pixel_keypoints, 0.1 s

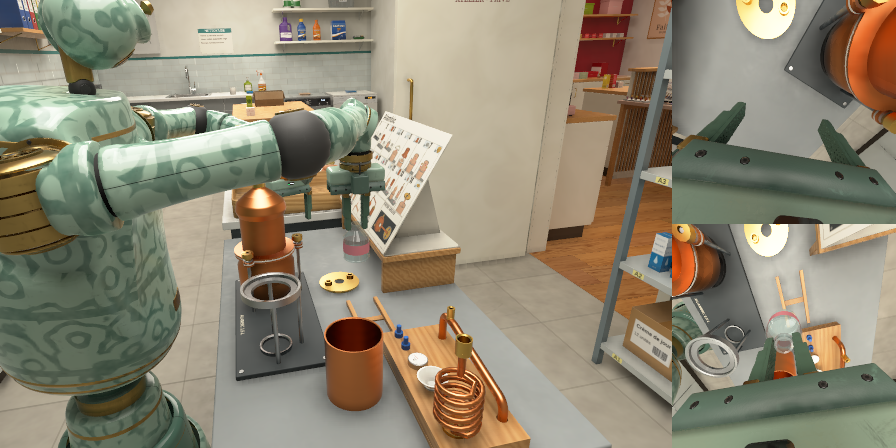R 42 -2 911, 3 93 37, 98 -10 18, 24. L -129 -15 1208, 3 93 36, -86 20 -46, 102. Base. Camera 582, -3 -93 -36

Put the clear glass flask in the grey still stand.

R514412495511497498520496493 L450428500 B500500500
